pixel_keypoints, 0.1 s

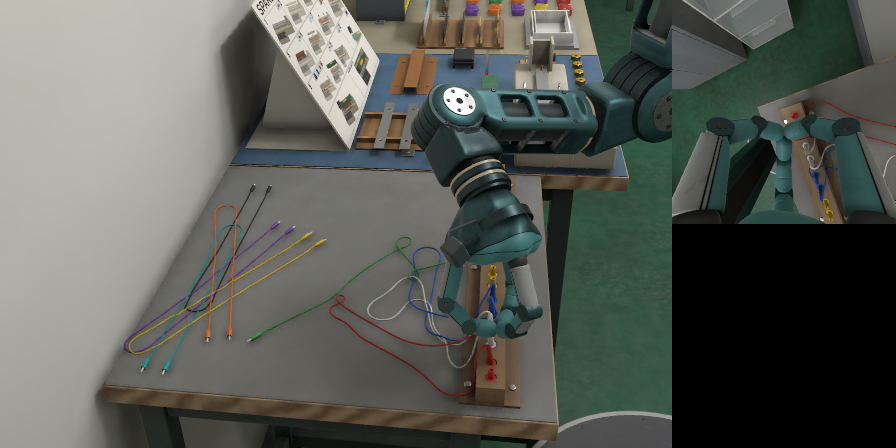R 177 122 884, 10 97 22, -44 -15 89, 3, tips 0 -9 135, 8 5 136, -9 5 136. Base. Camera 677, -6 -84 -54

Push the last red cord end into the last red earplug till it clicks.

R675517501698679498688673494t500502499i493497494m507496496
